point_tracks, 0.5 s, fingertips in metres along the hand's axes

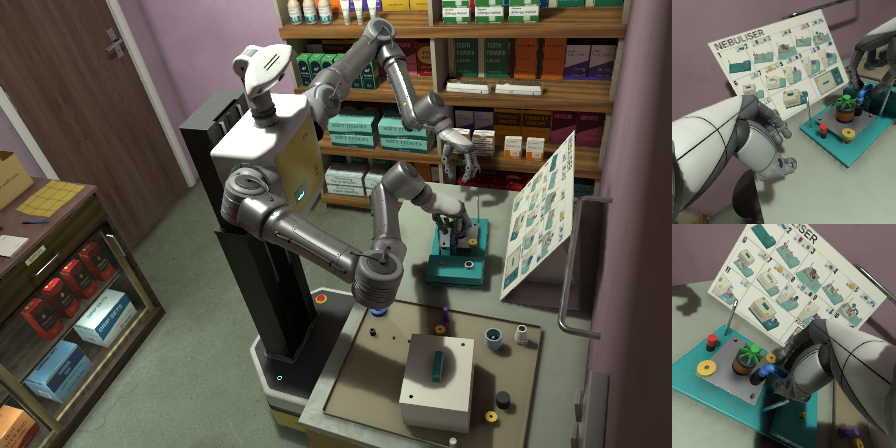R 327 16 1540, 24 72 65, 94 -1 -34, 22, tips 15 31 134, 26 70 135, 7 70 135, -11 45 64. L 380 -149 1705, 5 94 34, -80 -17 57, 32, tips 15 -27 134, 26 -75 135, 7 -75 135, -11 -44 71. Base. Camera 1168, -18 -74 -65
0: (446.6, 196.8, 1.462)
1: (443.8, 228.8, 1.548)
2: (459.0, 228.8, 1.533)
3 thumb: (0.015, 0.031, 0.134)
4 index: (0.026, 0.070, 0.135)
5 middle: (0.007, 0.070, 0.135)
6 ring: (-0.011, 0.045, 0.064)
10: (458.5, 136.8, 1.664)
11: (449.8, 174.1, 1.720)
12: (465.3, 176.1, 1.690)
13 thumb: (0.015, -0.027, 0.134)
14 index: (0.026, -0.075, 0.135)
15 middle: (0.007, -0.075, 0.135)
16 ring: (-0.011, -0.044, 0.071)
base: (0.000, 0.000, 0.000)

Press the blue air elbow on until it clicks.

0: (446.5, 193.6, 1.455)
1: (443.4, 226.0, 1.540)
2: (459.1, 225.9, 1.526)
6 ring: (-0.011, 0.044, 0.071)
10: (458.6, 136.8, 1.664)
11: (449.8, 174.1, 1.720)
12: (465.3, 176.1, 1.690)
13 thumb: (0.014, -0.027, 0.134)
